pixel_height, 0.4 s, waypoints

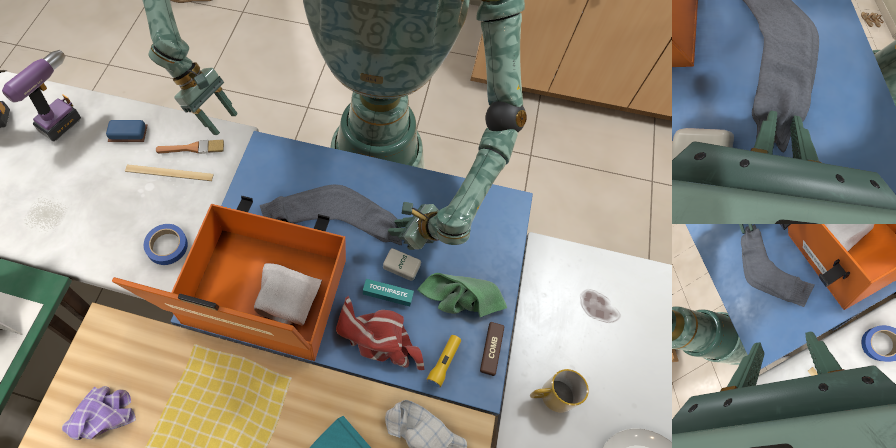R -303 1163 924, 47 82 -32, -57 0 -82, 59. L 130 1348 718, -55 74 38, 57 0 82, 21. Base. Camera 1368, -2 88 48, 100 2 0

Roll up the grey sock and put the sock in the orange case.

L396227020500500500487 B499500500
